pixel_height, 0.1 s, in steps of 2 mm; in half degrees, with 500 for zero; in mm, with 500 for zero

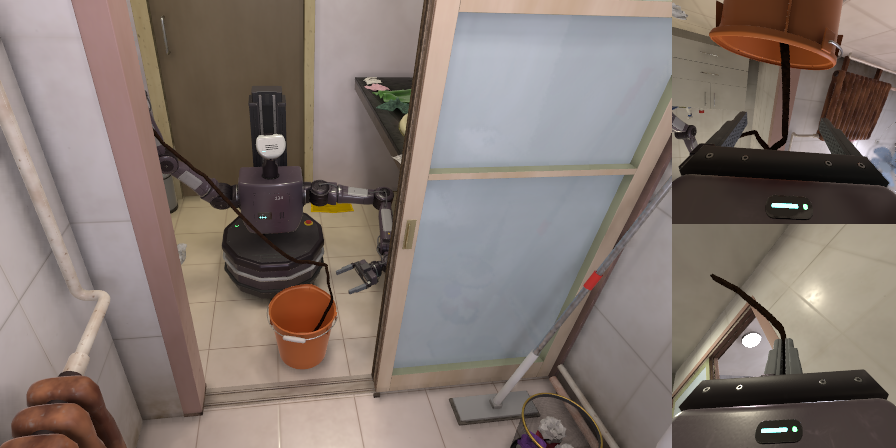R -706 298 1388, 3 -82 -57, -68 40 -61, 4. L 87 1183 1321, -89 14 -43, 44 9 -89, 104. Camera 1556, 2 56 83, 100 -4 0

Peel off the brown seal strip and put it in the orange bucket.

R097037629500500500497
